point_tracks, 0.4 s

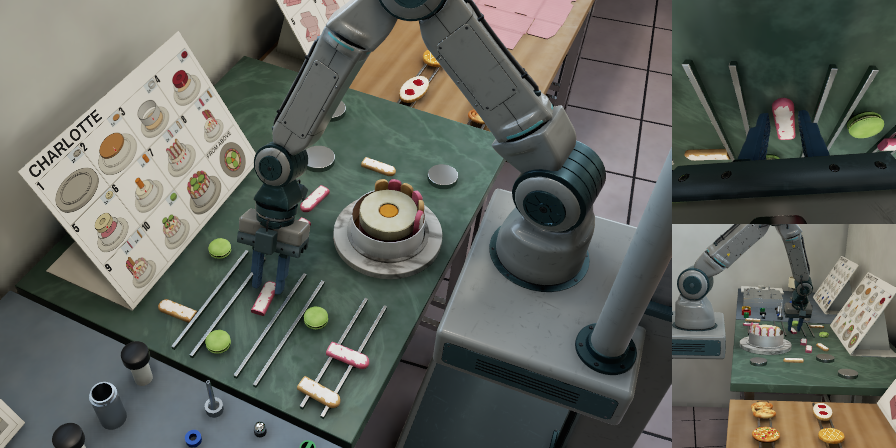R -116 101 1318, -13 90 41, 94 24 -23, 31. Base. Camera 1065, -1 -67 -74
0: (274.1, 219.0, 1.269)
1: (253.9, 278.1, 1.324)
2: (281.3, 285.7, 1.312)
base: (0.000, 0.000, 0.000)

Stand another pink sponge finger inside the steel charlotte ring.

0: (274.5, 222.5, 1.275)
1: (254.3, 281.2, 1.330)
2: (281.6, 288.7, 1.319)
